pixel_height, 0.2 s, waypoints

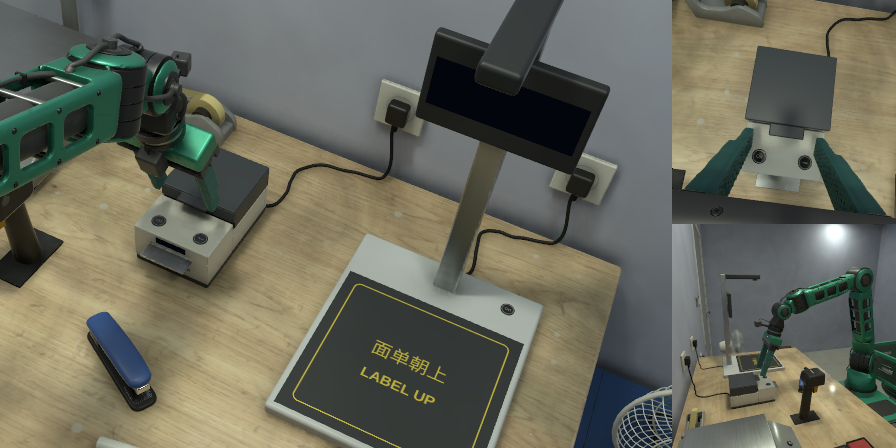R -109 870 867, 14 94 32, 91 0 -41, 76. Camera 1007, 9 72 69, 99 -12 0

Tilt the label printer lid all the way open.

R186194127500500500500
